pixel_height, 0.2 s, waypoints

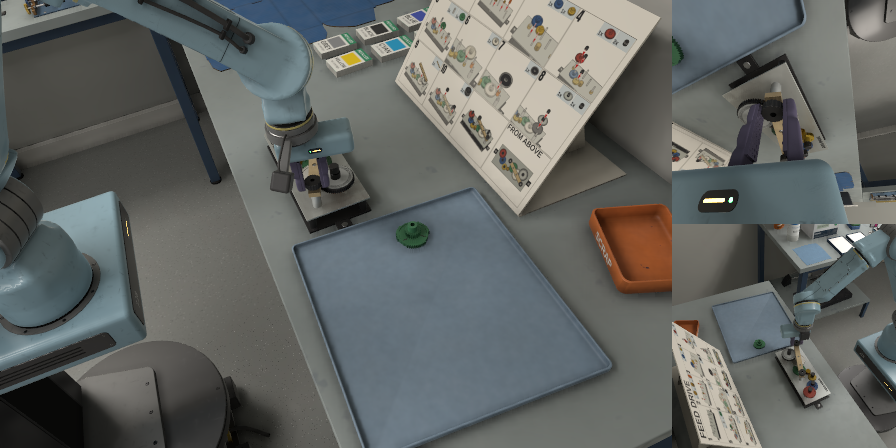R -108 504 560, 1 100 0, -99 1 -12, 23. Base. Camera 589, -9 73 68, 99 12 0

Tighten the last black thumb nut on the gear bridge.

R306178084500554500490 B500500500
